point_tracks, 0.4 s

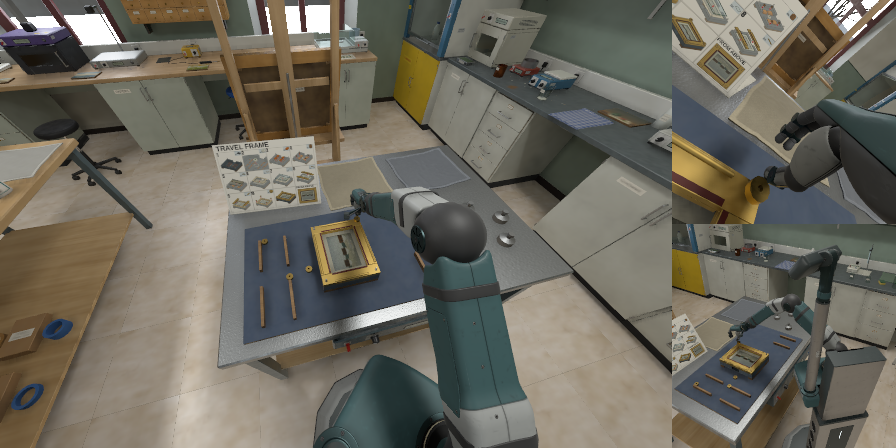R 82 -63 913, -4 46 89, -15 -88 45, 34, tips 14 25 124, 24 74 126, 7 74 126. Base. Head 36 51. Camera 776, 0 -63 -78
0: (358.8, 190.3, 0.806)
1: (356.3, 213.3, 0.901)
2: (353.8, 201.9, 0.925)
3: (0.014, 0.025, 0.124)
4: (0.024, 0.074, 0.126)
5: (0.007, 0.074, 0.126)
base: (0.000, 0.000, 0.000)
head: (0.627, 0.891)

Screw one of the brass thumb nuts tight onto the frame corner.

0: (362.3, 193.3, 0.797)
1: (359.5, 216.9, 0.890)
2: (356.7, 204.0, 0.917)
3: (0.015, 0.018, 0.125)
4: (0.024, 0.075, 0.126)
5: (0.007, 0.074, 0.125)
head: (0.629, 0.891)
